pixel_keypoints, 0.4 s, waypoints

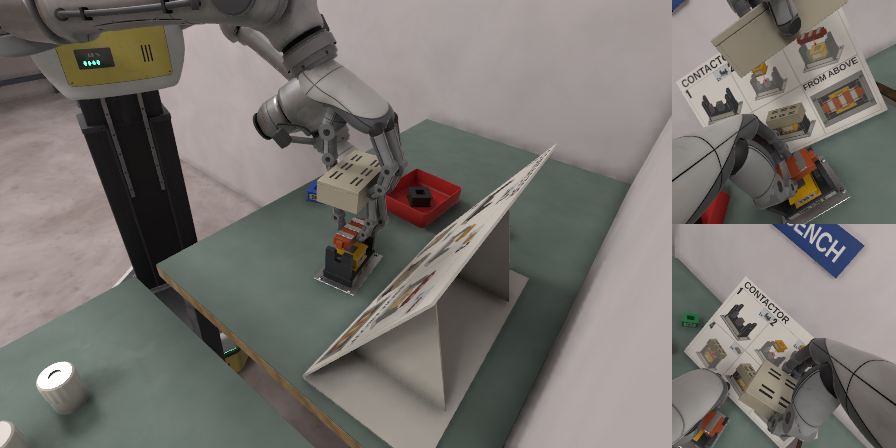R 30 -65 528, -4 80 60, 88 31 -35, 51, tips 13 15 134, 25 83 136, 6 83 135, -12 83 131. L 30 9 694, -7 85 53, -87 -31 38, 24, tips 15 -30 134, 26 -70 136, 7 -70 135, -11 -46 60. Camera 515, 4 -80 -60

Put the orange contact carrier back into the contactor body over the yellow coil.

R529292500503418495541435505t502539489i499481496m500485495r501495500 L523420510509508506523516514t502474491i498515495m499513495r500501500
